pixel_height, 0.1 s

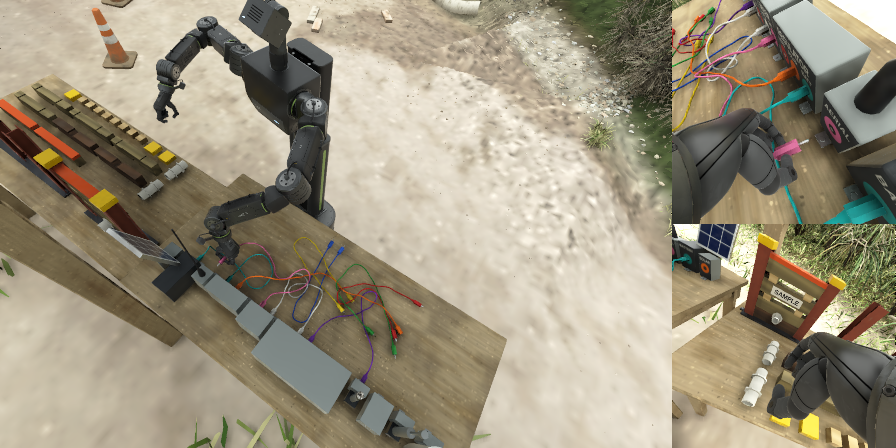R -628 1011 1111, 20 97 -16, -63 0 -77, 15, tips 14 20 91, 14 59 92, 6 37 62, -8 34 56, -18 33 50. L -326 1142 519, -45 89 -7, -82 -37 44, 3, tips 14 -28 90, 16 -49 91, 5 -38 53, -8 -36 47, -18 -35 43. Base. Camera 1182, 8 85 52, 100 -9 0

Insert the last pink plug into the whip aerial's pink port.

R170120171500500500499t500500500i500500499m500500500r500500499l500500500 L221261036499500500497t505478486i504520486m500500500r500500500l501501501 B500500500
